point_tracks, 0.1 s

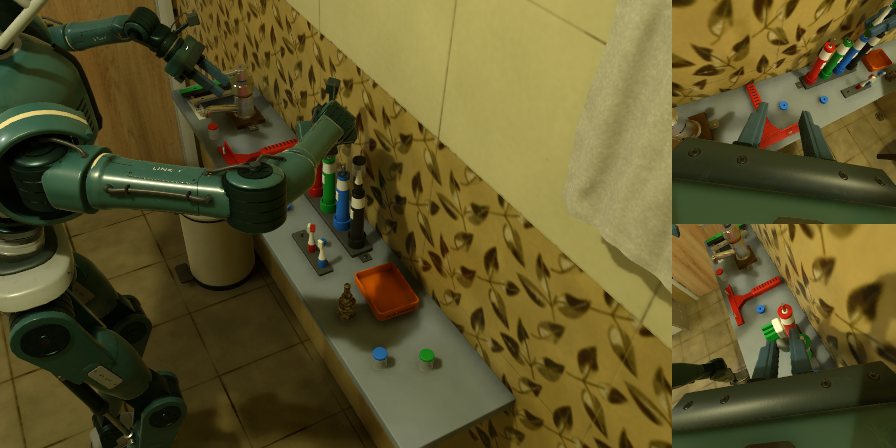R -34 -173 1371, -15 3 99, 98 -13 15, 15. L -262 -316 1506, 76 55 36, -13 67 -73, 40. Camera 1003, 0 -74 -67
0: (326.8, 129.8, 1.252)
1: (310.5, 140.4, 1.368)
2: (327.0, 138.6, 1.373)
10: (175.3, 50.6, 1.462)
11: (216.2, 91.2, 1.484)
12: (223.1, 77.6, 1.528)

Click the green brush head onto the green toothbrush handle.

0: (334.7, 129.2, 1.265)
1: (321.5, 139.4, 1.382)
2: (331.0, 138.4, 1.385)
10: (175.3, 50.6, 1.462)
11: (216.3, 91.2, 1.484)
12: (223.1, 77.6, 1.528)
